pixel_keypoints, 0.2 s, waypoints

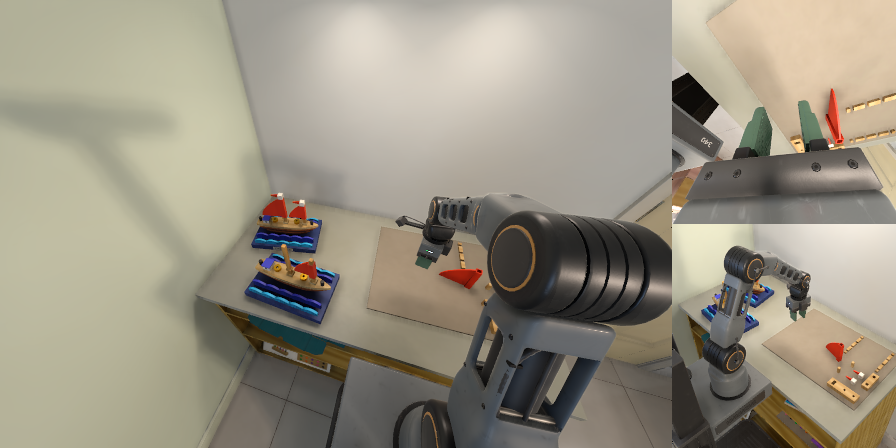R 268 103 677, -1 70 71, 48 -62 62, 36. Base. Camera 1555, 0 -70 -71

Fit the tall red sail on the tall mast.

R618511514602560514605541512 B500500500
